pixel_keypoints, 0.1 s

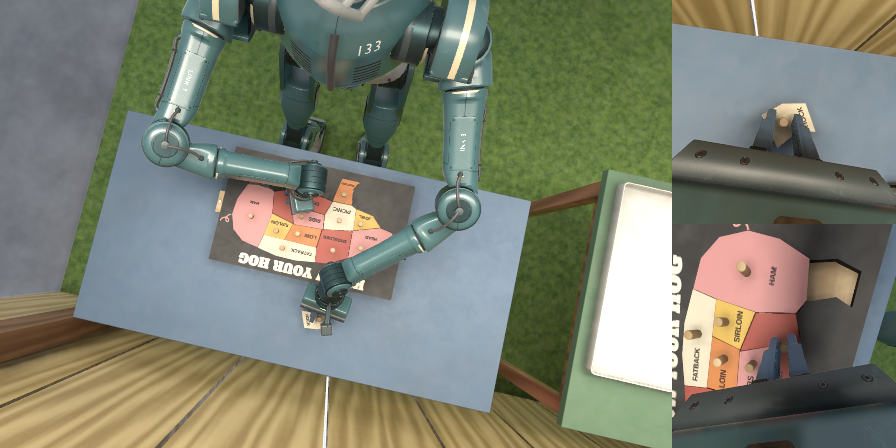R -119 -69 1215, -33 12 94, -17 -98 7, 12. L -42 241 1200, -20 58 79, -94 -35 2, 23. Base. Camera 1245, 1 -8 -100

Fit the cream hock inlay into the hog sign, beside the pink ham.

R465445503454466503453451502 L491609500478638500487643500 B500500500
